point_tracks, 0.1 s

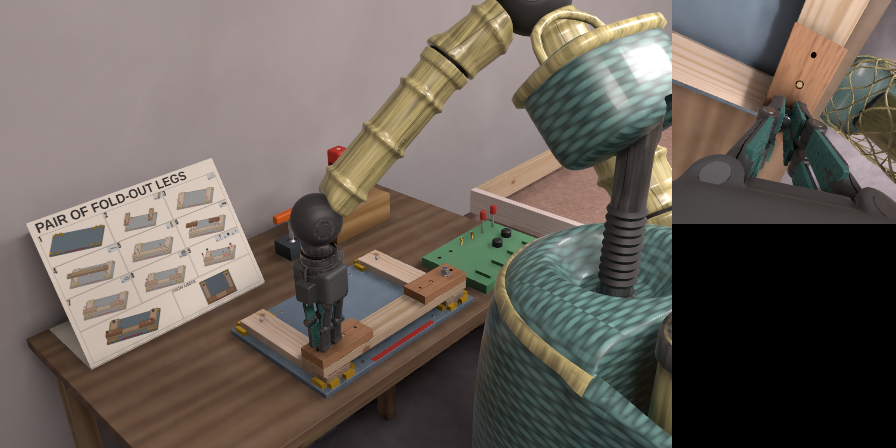R -19 197 1293, 5 89 46, 77 25 -58, 10. Camera 862, -5 -89 -46
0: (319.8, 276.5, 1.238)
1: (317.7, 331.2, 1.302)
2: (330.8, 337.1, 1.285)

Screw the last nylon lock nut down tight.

0: (319.9, 275.3, 1.236)
1: (320.0, 331.1, 1.297)
2: (328.6, 335.0, 1.286)
